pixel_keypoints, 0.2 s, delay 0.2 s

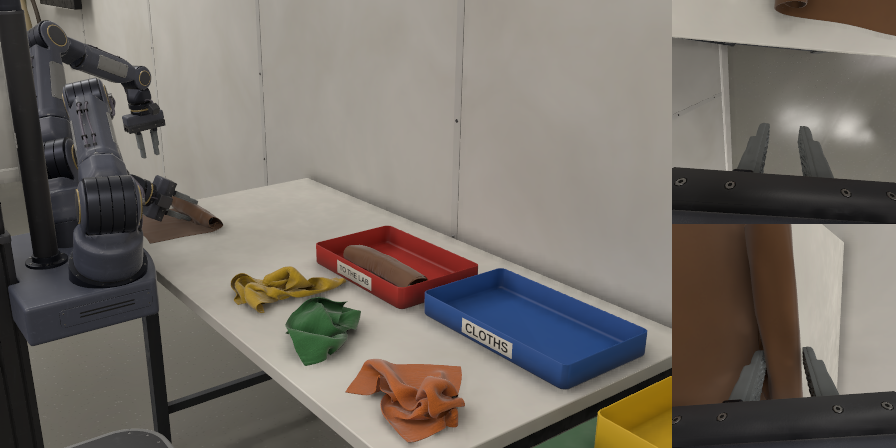R -403 -40 2186, 74 30 61, 39 -92 -3, 39. L -551 -212 2358, 10 92 38, -83 29 -48, 30. Base. Camera 1504, -2 -94 -33

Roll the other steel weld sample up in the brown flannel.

R310452495342495496356452495 L307333500 B500500500
